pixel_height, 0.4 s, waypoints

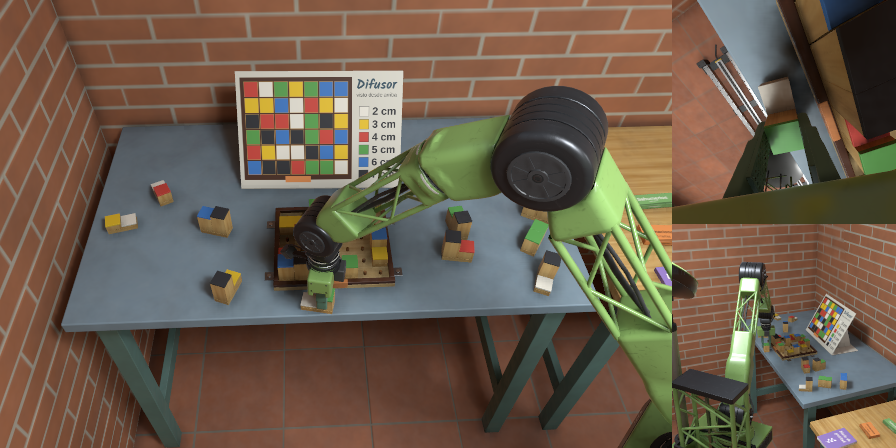R -20 1045 705, -1 100 0, 15 0 99, 34. Base. Camera 1074, 0 75 66, 100 -1 0

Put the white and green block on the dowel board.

R322288068500500500466 B500500500
